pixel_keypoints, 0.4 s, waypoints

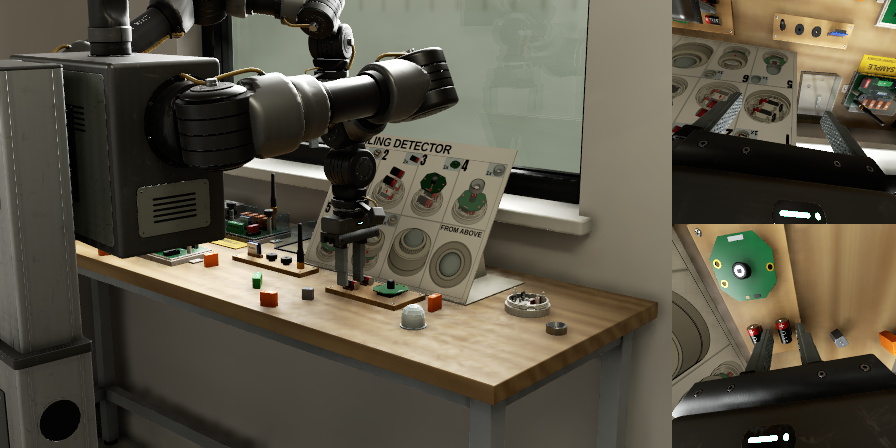R 27 99 1748, 1 97 22, -69 17 -70, 32. L -8 -163 1926, 1 97 23, -64 -17 75, 110. Base. Camera 526, -1 -97 -23

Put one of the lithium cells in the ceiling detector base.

R513489500523578501504587501 L494293500 B500500500
